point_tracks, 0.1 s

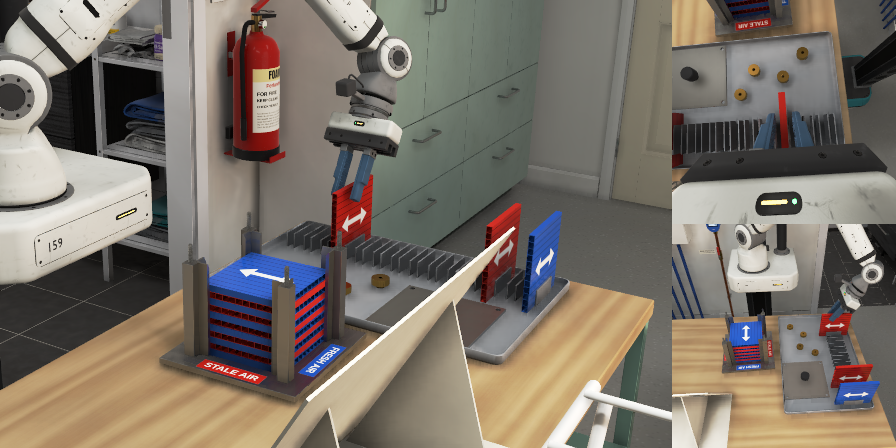R 17 -51 1643, -27 96 -12, -87 -19 45, 23. Base. Camera 643, 3 -94 -35
0: (366.4, 119.2, 1.657)
1: (358.0, 193.2, 1.634)
2: (334.2, 188.3, 1.653)
base: (0.000, 0.000, 0.000)

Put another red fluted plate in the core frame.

0: (366.2, 119.3, 1.657)
1: (353.6, 192.4, 1.637)
2: (338.6, 189.4, 1.650)
